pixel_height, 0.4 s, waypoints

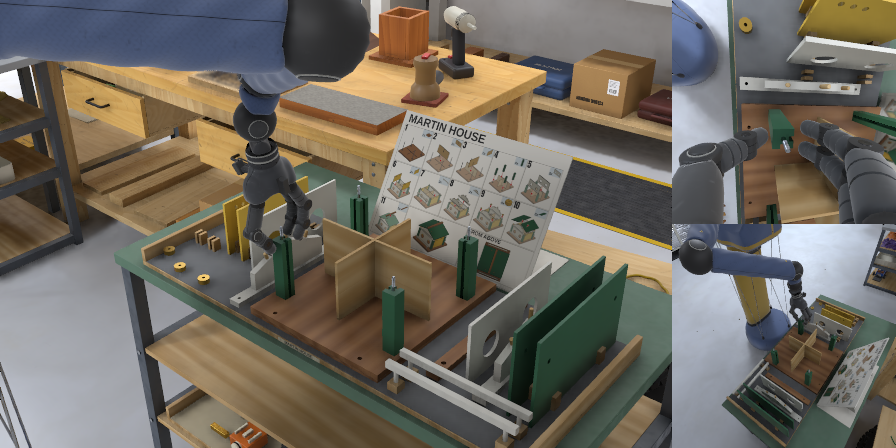R -131 802 1398, 11 98 14, 67 -17 72, 40, tips 0 -32 176, 15 30 178, -15 30 178. Base. Camera 968, -1 49 87, 100 3 0

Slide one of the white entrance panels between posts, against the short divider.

R278199236499485500495t500505499i500496499m500497499 B500500500
